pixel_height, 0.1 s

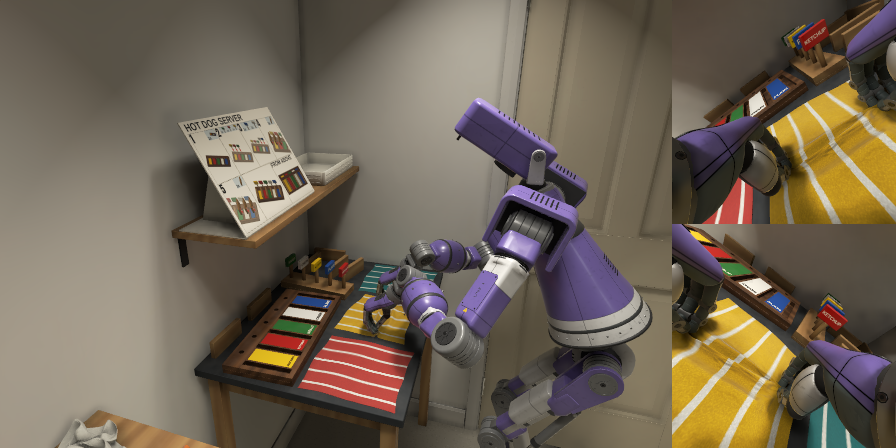R 173 779 1330, 0 100 1, -94 -1 33, 0, tips 17 48 118, 20 63 124, 4 59 125, -13 60 122. L 116 778 1173, -1 100 1, 94 1 -34, 0, tips 15 -46 119, 19 -55 124, 3 -48 124, -12 -50 122. Base. Camera 792, -1 34 94, 100 2 0

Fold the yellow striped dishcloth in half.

R388301010500500499500t502520489i500482493m501487496r500497500 L376327009499500499500t505477487i500523490m502510495r500503500 B500500500
